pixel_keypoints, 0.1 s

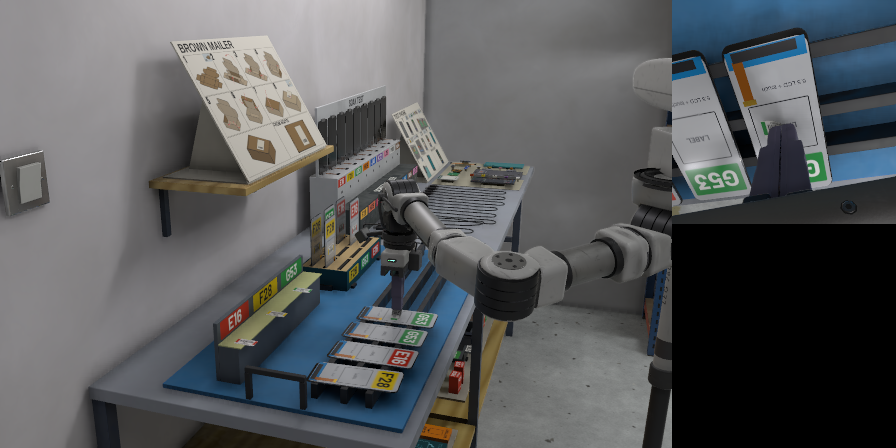R 126 162 1436, -1 97 24, 32 -22 92, 0. Camera 632, -1 -96 -28

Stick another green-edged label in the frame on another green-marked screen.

R559545487559626503561619502
